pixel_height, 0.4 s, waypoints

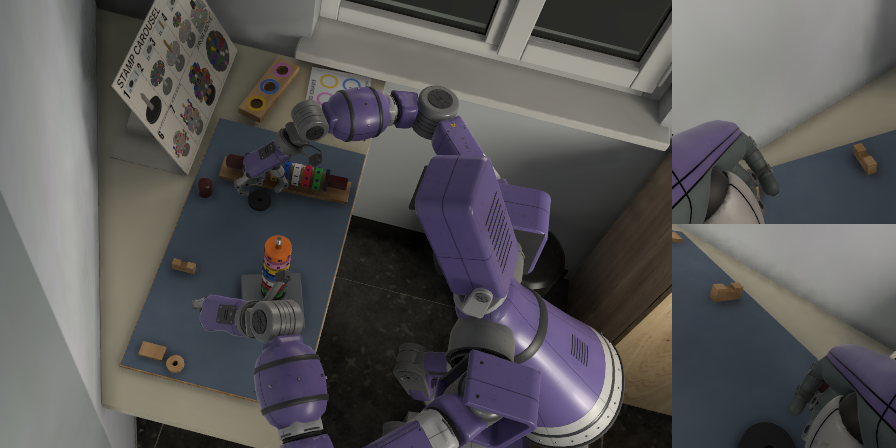R 3 1498 1012, 3 99 -14, -98 0 -21, 37, tips 15 11 113, 15 83 115, 6 44 74, -10 40 66. L -51 1390 656, 5 94 34, 99 -1 -13, 25, tips 16 -19 106, 17 -74 107, 6 -44 74, -10 -41 66. Base. Camera 1539, 10 84 53, 99 -12 0

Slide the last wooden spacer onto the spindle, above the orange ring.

R260192040500500500501t500500500i500500501m500500500r500500500 L175363032500461501503t500502500i500499500m500500501r500500500 B500500500
